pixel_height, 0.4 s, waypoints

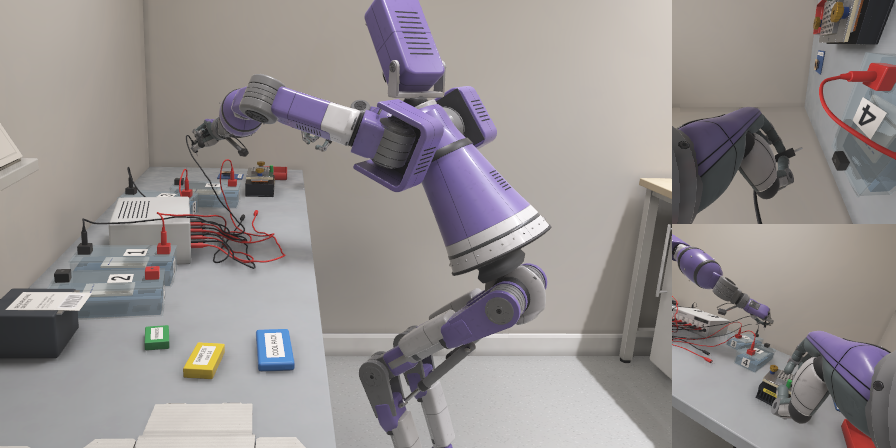R -68 365 2212, -39 83 -41, -86 -48 -15, 10, tips 17 29 107, 18 65 108, 7 44 74, -10 40 66. L -416 340 1989, -83 54 13, 0 23 -97, 0, tips 18 -36 105, 19 -57 107, 7 -45 63, -10 -42 56. Base. Camera 518, 1 27 96, 100 -4 0

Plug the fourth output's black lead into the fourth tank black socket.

R310147152500500500499t499499500i500500500m500500500r500500500 L178156145482523520500t502488494i503512493m500500500r500500500
